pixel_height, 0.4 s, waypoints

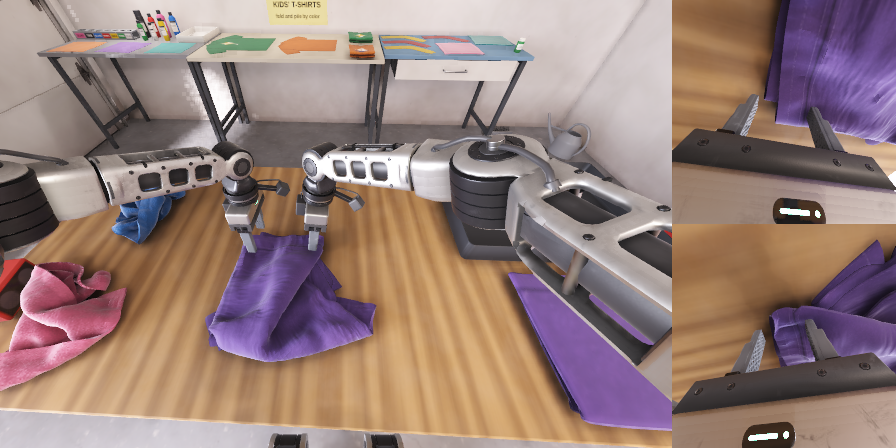R -55 479 392, -14 99 -5, 1 -5 -100, 57. L -198 481 394, -1 100 -5, -3 -5 -100, 69. Base. Head 0 48. Camera 519, 0 74 67, 100 0 0

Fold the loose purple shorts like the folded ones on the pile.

R313238025 L256238023 B500500500
